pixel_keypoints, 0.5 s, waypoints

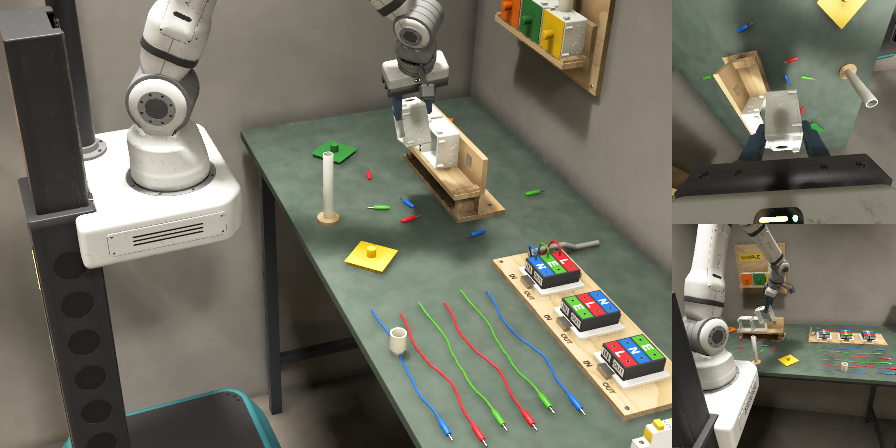R 143 -213 1788, 2 56 83, -97 22 -12, 48. Base. Camera 1015, 0 -84 -54

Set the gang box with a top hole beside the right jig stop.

R612353514609393521579400518 B500500500
